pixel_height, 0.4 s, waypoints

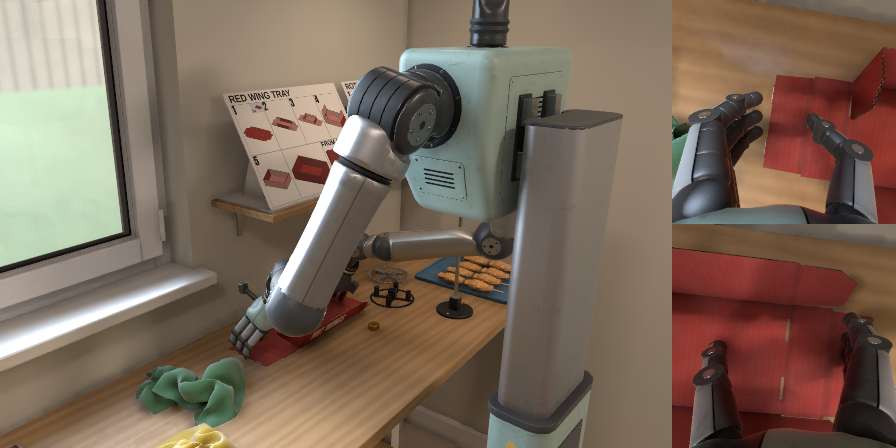R -37 736 1530, -42 86 29, 47 -7 88, 126, tips 0 -78 144, 23 73 147, 0 74 146, -23 78 145. L -206 723 1291, -42 87 26, 55 2 83, 50, tips 0 35 145, 23 -32 147, 0 -33 146, -23 -33 147. Base. Camera 757, 0 31 95, 100 0 0

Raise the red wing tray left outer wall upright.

R324311000502499496500t500503501i500501500m500500500r500495502 L250342031500500500499t500499499i500500500m500500500r500501500 B500501500
